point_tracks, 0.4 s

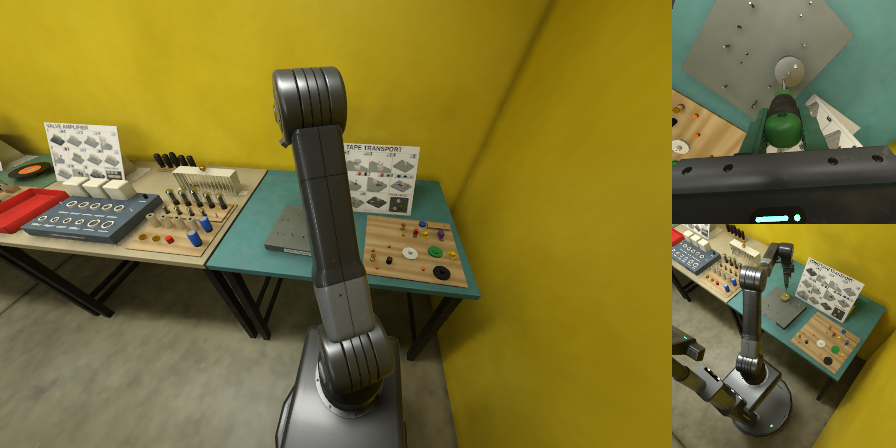R -86 -180 830, 0 73 69, -56 -57 60, 31. Base. Head 8 43. Camera 1527, 0 -72 -69
0: (309.3, 143.0, 0.747)
1: (315.3, 177.6, 0.814)
2: (308.4, 171.5, 0.845)
base: (0.000, 0.000, 0.000)
head: (0.141, 0.759)

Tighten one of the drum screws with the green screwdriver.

0: (309.4, 145.1, 0.752)
1: (314.4, 178.8, 0.822)
2: (309.6, 173.6, 0.848)
